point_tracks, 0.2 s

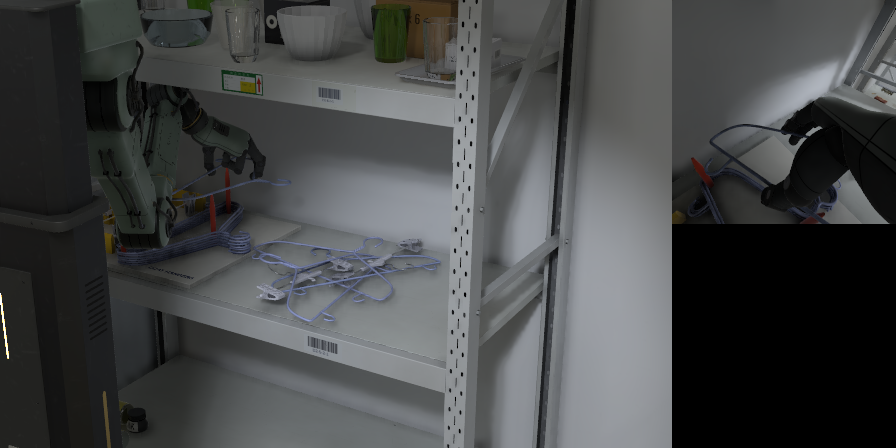R -239 -125 2465, 0 70 72, 100 4 -4, 84, tips 19 7 149, 30 116 151, 8 105 150, -14 52 68. Base. Camera 901, -1 -94 -35
0: (228.0, 129.5, 2.379)
1: (209.6, 168.1, 2.467)
2: (254.3, 169.6, 2.463)
3: (0.019, 0.007, 0.149)
4: (0.030, 0.116, 0.151)
5: (0.008, 0.105, 0.150)
6: (-0.014, 0.052, 0.068)
base: (0.000, 0.000, 0.000)

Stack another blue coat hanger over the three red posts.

0: (206.4, 128.7, 2.403)
1: (198.5, 166.9, 2.498)
2: (235.0, 168.5, 2.479)
3: (0.021, 0.027, 0.149)
4: (0.030, 0.106, 0.153)
5: (0.008, 0.093, 0.148)
